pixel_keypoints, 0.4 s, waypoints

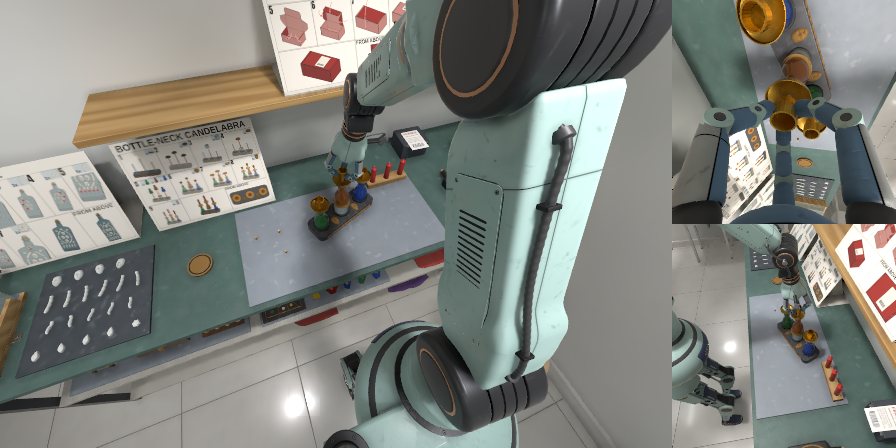R 19 -154 708, -15 41 90, -25 87 -44, 23, tips 0 -19 146, 18 10 146, -17 9 147. Base. Head -20 57. Camera 746, 0 -54 -84

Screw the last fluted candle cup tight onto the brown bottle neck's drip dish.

R514378507507417501505428511t500512495i483492491m517490491
